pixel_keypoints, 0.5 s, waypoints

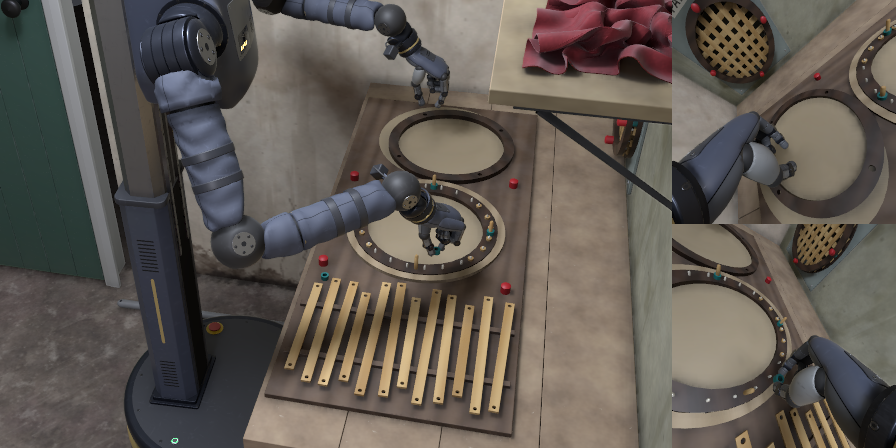R 202 47 1833, 2 77 63, 86 -34 39, 2, tips 15 34 124, 16 59 125, 6 44 67, -10 40 59, -21 39 53. L 225 -292 2185, 1 77 64, -98 -13 17, 12, tips 15 -28 124, 15 -66 126, 6 -44 74, -10 -40 66, -21 -39 60. Base. Camera 1285, -1 -77 -63

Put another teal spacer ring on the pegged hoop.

R583463505577535506583530505t501512497i501490496m500501496r500501498l500502498 L595250500585315500601318500t500500500i500500500m500500500r500500499l501500499 B500500500
